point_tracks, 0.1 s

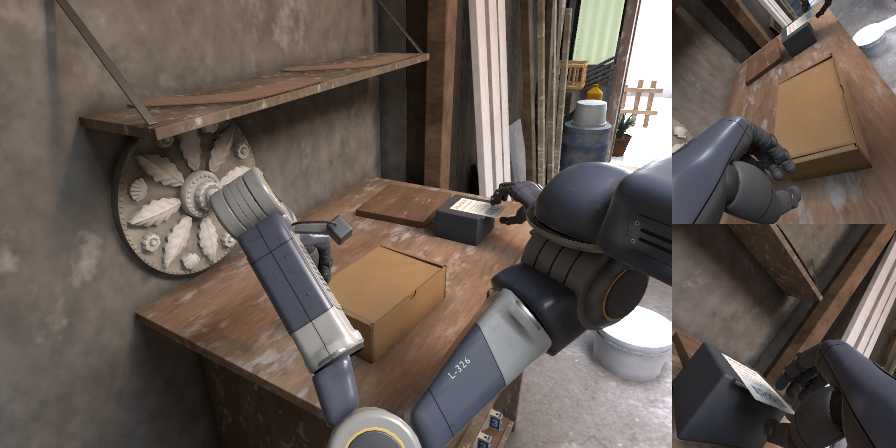R 390 -33 1147, -33 28 90, -33 -93 17, 31, tips 15 24 125, 21 70 125, 4 70 125, -12 71 121, -28 73 109. L -31 101 751, 9 86 50, -35 49 -80, 14, tips 15 -33 124, 21 -61 125, 4 -61 125, -13 -62 122, -27 -64 109. Base. Camera 559, -6 -90 -42
0: (534.7, 191.8, 1.038)
1: (503.6, 219.1, 1.142)
2: (495.2, 199.3, 1.151)
3: (0.015, 0.024, 0.125)
4: (0.021, 0.070, 0.125)
5: (0.004, 0.070, 0.125)
6: (-0.012, 0.071, 0.121)
7: (-0.028, 0.073, 0.109)
10: (306.2, 221.4, 0.691)
11: (310.9, 294.8, 0.738)
12: (319.2, 281.8, 0.764)
13: (0.015, -0.033, 0.124)
14: (0.021, -0.061, 0.125)
15: (0.004, -0.061, 0.125)
16: (-0.013, -0.062, 0.122)
17: (-0.027, -0.064, 0.109)
base: (0.000, 0.000, 0.000)

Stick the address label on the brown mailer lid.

0: (529.5, 190.9, 1.044)
1: (498.9, 218.1, 1.148)
2: (490.6, 198.3, 1.157)
3: (0.014, 0.023, 0.124)
5: (0.004, 0.069, 0.125)
6: (-0.012, 0.070, 0.121)
7: (-0.027, 0.073, 0.109)
10: (306.4, 221.4, 0.691)
11: (311.1, 294.8, 0.737)
12: (319.4, 281.9, 0.764)
13: (0.015, -0.032, 0.125)
14: (0.021, -0.061, 0.126)
